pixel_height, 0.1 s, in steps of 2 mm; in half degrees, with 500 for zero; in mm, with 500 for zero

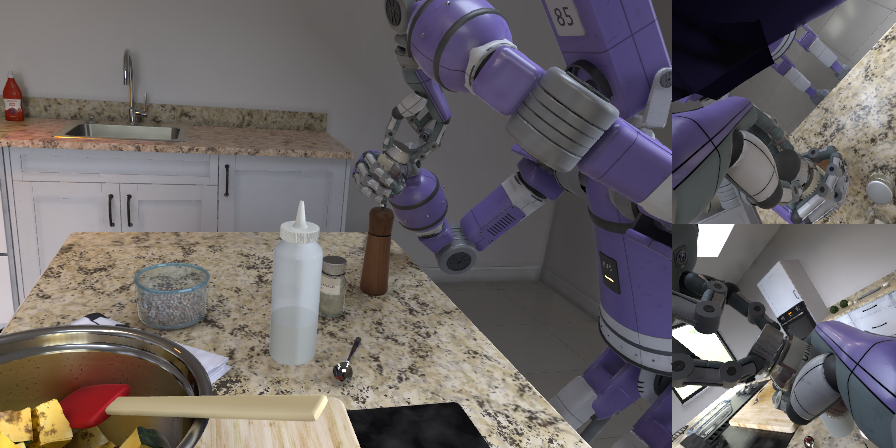R 109 203 860, 26 25 -93, -89 -31 -33, 0, tips 15 39 121, 22 52 122, 4 45 120, -12 50 118. L 122 142 893, -42 88 23, -90 -38 -21, 33, tips 15 -22 124, 24 -70 125, 5 -70 125, -10 -41 58. Camera 1353, 2 30 95, 100 -8 0

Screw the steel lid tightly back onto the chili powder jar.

R392187575500500500500t500499500i500500500m500502500r500501500 L402147606500500500485t503469490i498517495m500516494r500499499
